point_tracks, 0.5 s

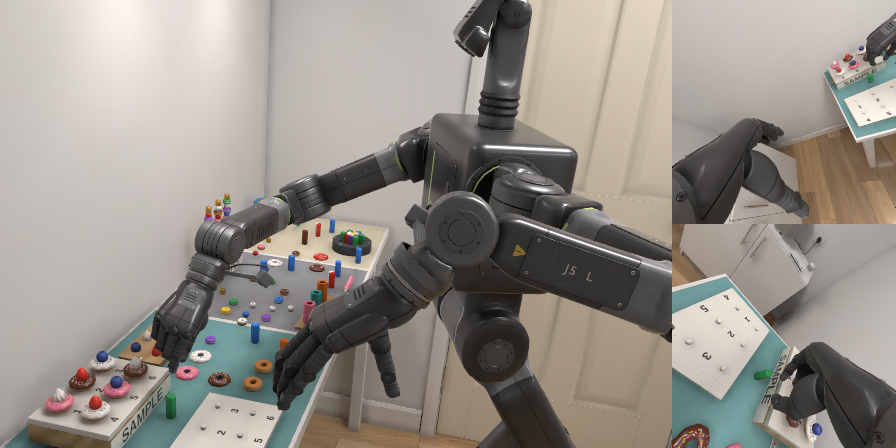R -277 241 1084, -32 88 34, -19 30 -94, 11, tips 15 28 125, 15 65 125, 6 43 74, -10 40 66, -22 39 60. L 4 177 672, -7 94 33, 99 4 10, 96, tips 15 12 123, 21 -106 124, 4 -106 125, -13 -107 122, -28 -104 102. Base. Camera 1503, 7 -94 -33
0: (193.7, 302.8, 1.043)
1: (181.3, 355.7, 1.098)
2: (173.7, 364.6, 1.069)
3: (0.015, 0.028, 0.125)
4: (0.015, 0.065, 0.125)
5: (0.006, 0.043, 0.074)
6: (-0.010, 0.040, 0.066)
7: (-0.022, 0.039, 0.060)
10: (346.6, 286.1, 0.631)
11: (390.8, 386.5, 0.677)
12: (285.0, 385.2, 0.666)
13: (0.015, 0.012, 0.123)
14: (0.021, -0.106, 0.124)
15: (0.004, -0.106, 0.125)
16: (-0.013, -0.107, 0.122)
17: (-0.028, -0.104, 0.102)
base: (0.000, 0.000, 0.000)

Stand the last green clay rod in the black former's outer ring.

0: (184.4, 316.9, 1.022)
1: (170.5, 369.8, 1.077)
2: (164.3, 379.9, 1.048)
4: (0.015, 0.066, 0.125)
6: (-0.010, 0.041, 0.066)
7: (-0.021, 0.039, 0.060)
10: (346.8, 285.5, 0.632)
11: (390.8, 385.9, 0.678)
12: (285.1, 384.5, 0.667)
